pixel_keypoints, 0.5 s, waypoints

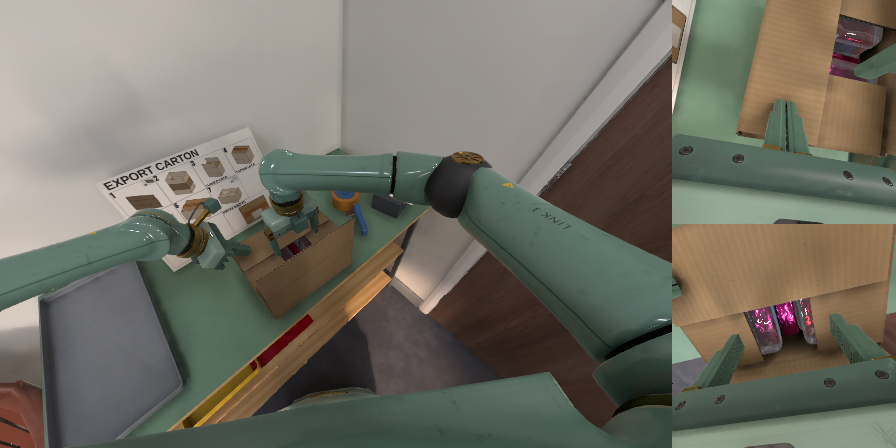R -100 38 564, -1 63 77, 77 -49 41, 100. L -233 66 572, 45 23 86, 65 58 -49, 0. Base. Head -7 50. Camera 633, 0 -64 -77

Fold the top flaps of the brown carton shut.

R464449238460525304481506264 L363527506411543502406532508 B500500500 E501500
